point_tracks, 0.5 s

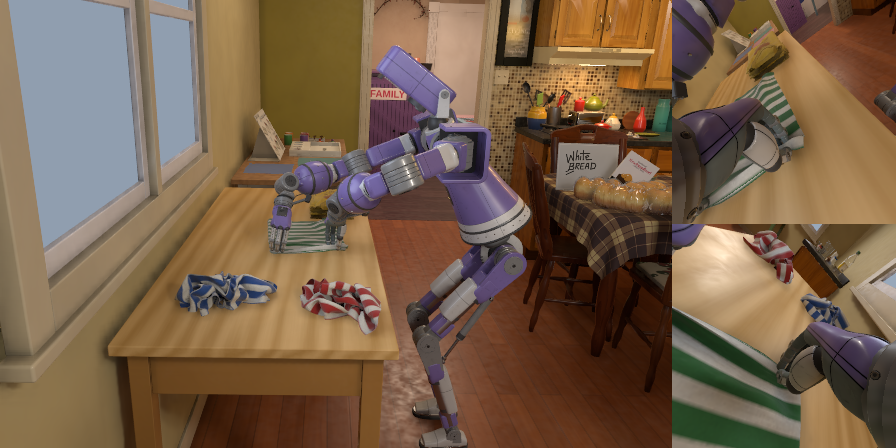R -183 80 1846, -16 96 24, 2 25 -97, 0, tips 17 44 120, 21 57 123, 4 60 124, -13 60 121. L 5 77 1871, -4 94 35, 16 35 -92, 4, tips 16 -42 120, 21 -60 124, 4 -61 124, -12 -61 122. Base. Camera 1450, 2 -95 -30
0: (285.0, 212.3, 1.817)
1: (280.2, 246.1, 1.856)
2: (279.8, 247.9, 1.836)
3: (0.017, 0.044, 0.120)
4: (0.021, 0.057, 0.123)
5: (0.004, 0.060, 0.124)
6: (-0.013, 0.060, 0.121)
10: (337.9, 212.2, 1.829)
11: (337.0, 247.1, 1.860)
12: (335.9, 244.4, 1.882)
13: (0.016, -0.042, 0.120)
14: (0.021, -0.060, 0.124)
15: (0.004, -0.061, 0.124)
16: (-0.012, -0.061, 0.122)
base: (0.000, 0.000, 0.000)

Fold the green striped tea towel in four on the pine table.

0: (284.8, 213.3, 1.819)
1: (280.1, 246.6, 1.862)
2: (279.4, 249.2, 1.834)
3: (0.015, 0.035, 0.124)
4: (0.021, 0.060, 0.125)
5: (0.004, 0.060, 0.125)
6: (-0.013, 0.059, 0.122)
10: (337.9, 213.1, 1.830)
11: (336.9, 247.9, 1.862)
12: (336.0, 245.5, 1.881)
13: (0.016, -0.046, 0.120)
14: (0.021, -0.055, 0.123)
15: (0.004, -0.059, 0.124)
16: (-0.012, -0.058, 0.122)
